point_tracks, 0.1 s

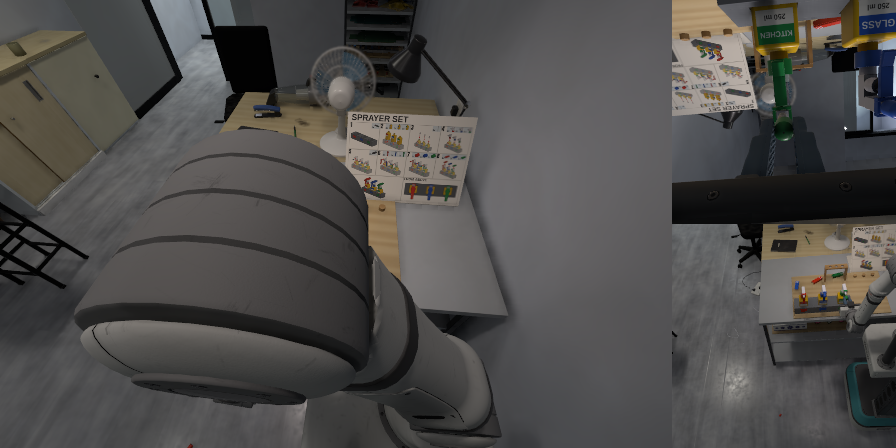R -128 96 575, 8 -63 78, -100 -7 5, 16. Base. Camera 1489, 0 -63 -78
0: (260.3, 316.1, 0.482)
1: (284.8, 267.5, 0.574)
2: (268.7, 266.2, 0.576)
base: (0.000, 0.000, 0.000)

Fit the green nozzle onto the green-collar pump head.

0: (263.2, 312.3, 0.488)
1: (283.3, 264.4, 0.581)
2: (274.3, 263.7, 0.582)
